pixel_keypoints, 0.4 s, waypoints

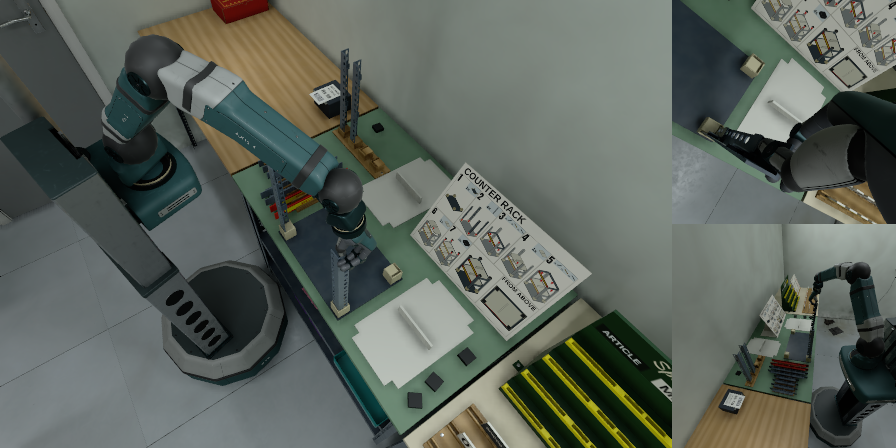R 15 91 828, -39 74 55, 83 4 55, 0, tips 37 59 115, 20 41 116, 5 41 112. Base. Camera 1908, 0 -54 -84

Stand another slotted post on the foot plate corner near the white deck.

R530502505t481508496i500497498m500500500 B500500500
